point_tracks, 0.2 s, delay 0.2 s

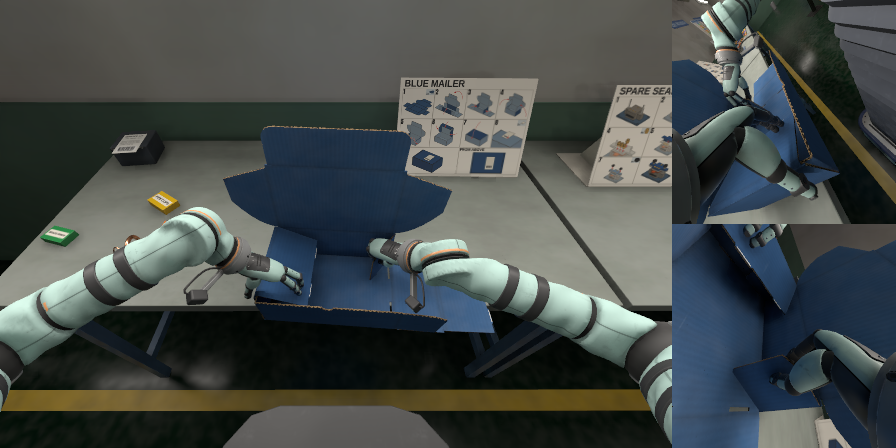R 96 80 631, 1 33 94, -82 -54 20, 0, tips 13 31 104, 16 41 105, 4 41 105. L -125 137 552, -4 67 75, -99 8 -12, 81, tips 13 11 103, 18 -89 104, 4 -90 105. Base. Head 0 45. Camera 1444, 0 -67 -75
0: (384.7, 244.6, 0.517)
1: (380.2, 260.3, 0.629)
2: (372.8, 255.3, 0.633)
3: (0.013, 0.031, 0.104)
4: (0.016, 0.041, 0.105)
5: (0.004, 0.041, 0.105)
10: (263.6, 257.1, 0.463)
11: (247.2, 293.8, 0.546)
12: (297.9, 288.5, 0.558)
13: (0.013, 0.011, 0.103)
14: (0.018, -0.089, 0.104)
15: (0.004, -0.090, 0.105)
base: (0.000, 0.000, 0.000)
head: (0.000, 0.786)

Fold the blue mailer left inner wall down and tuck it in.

0: (384.8, 245.6, 0.522)
1: (380.3, 261.1, 0.633)
2: (373.0, 256.2, 0.637)
3: (0.017, 0.048, 0.097)
4: (0.016, 0.028, 0.099)
5: (0.004, 0.032, 0.100)
10: (266.1, 236.4, 0.495)
11: (253.2, 270.7, 0.586)
12: (299.9, 273.1, 0.583)
15: (0.004, -0.088, 0.105)
